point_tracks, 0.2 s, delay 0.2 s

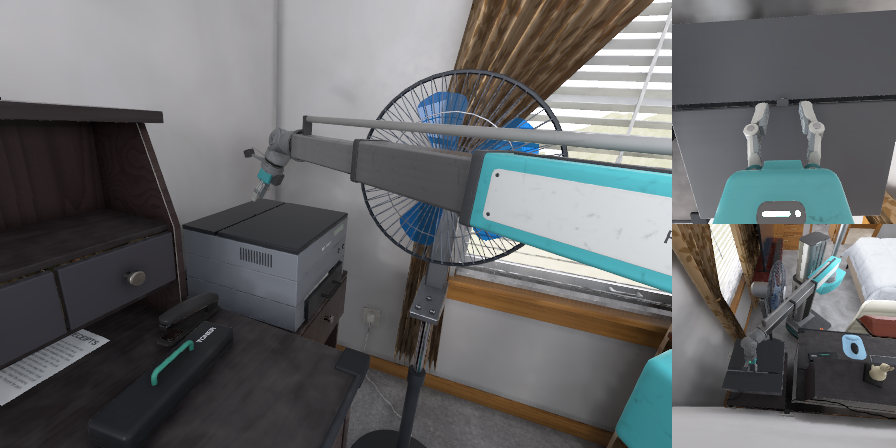R -244 -87 976, -49 76 43, 35 -28 89, 34. Camera 437, 7 -95 -31
0: (272.8, 163.2, 0.924)
1: (252.5, 197.1, 0.952)
2: (262.4, 193.7, 1.000)

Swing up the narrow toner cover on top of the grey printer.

0: (271.4, 163.5, 0.923)
1: (251.1, 197.4, 0.950)
2: (261.0, 194.0, 0.998)
